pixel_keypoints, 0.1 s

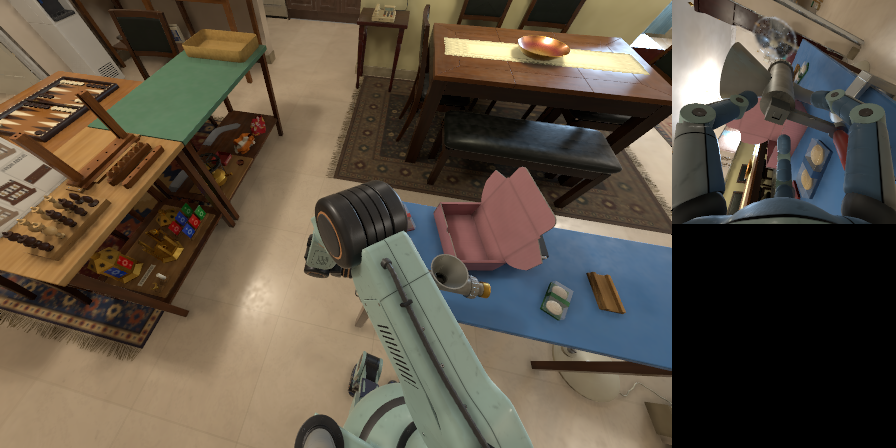R 198 146 615, 99 15 -8, 2 39 92, 66, tips 0 -41 146, 36 21 146, -35 21 146. Base. Camera 1509, 0 -52 -85

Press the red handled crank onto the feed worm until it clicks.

R520562477567569491560577481t500502500i500500500m501500500 B500500500
